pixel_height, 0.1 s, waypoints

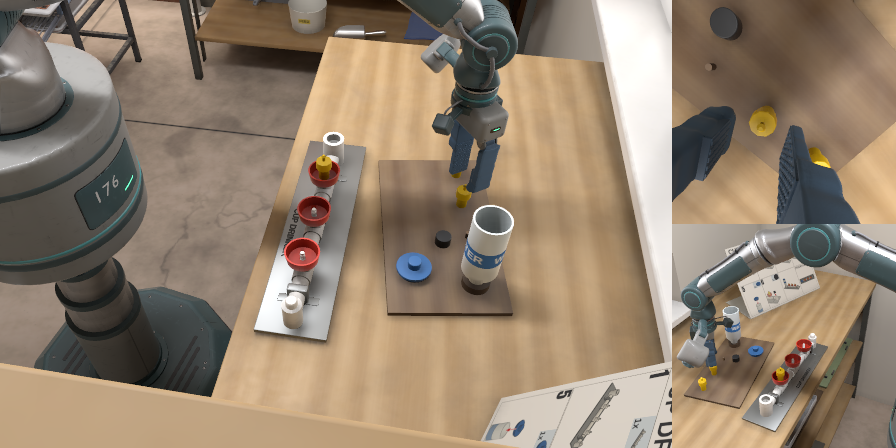R 210 715 759, 1 100 -1, -43 1 90, 40. Base. Camera 795, 0 75 66, 100 0 0

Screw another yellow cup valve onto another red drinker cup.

R460166080500500500500 B501500500
